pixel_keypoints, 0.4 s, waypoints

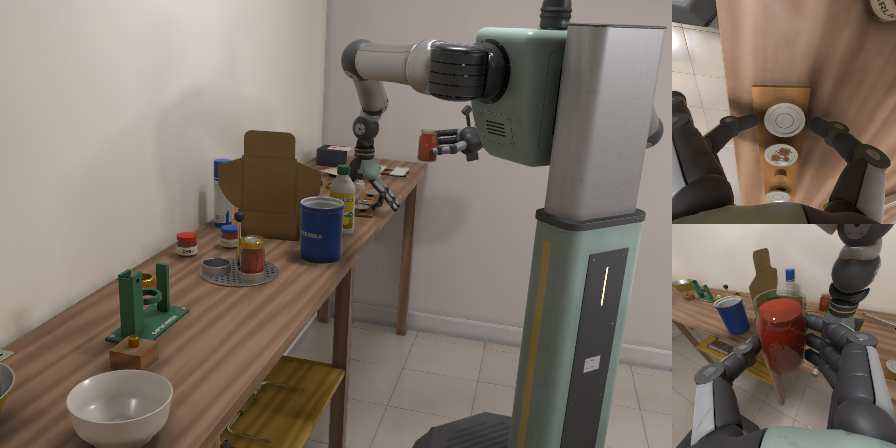R 258 -206 1954, -97 21 -13, -19 -30 93, 47, tips 0 -34 144, 23 31 146, 0 31 146, -23 31 146. L 76 -51 2109, -4 96 28, -97 -10 20, 55, tips 0 37 135, 23 -102 129, 0 -36 136, -23 -102 129. Base. Camera 590, 4 -95 -29

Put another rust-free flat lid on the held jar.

R634373500596389503590382497t500531490i500480494m500482495r500482496 L527414500514472500535475501t500493494m500506494r500500500 B500500500
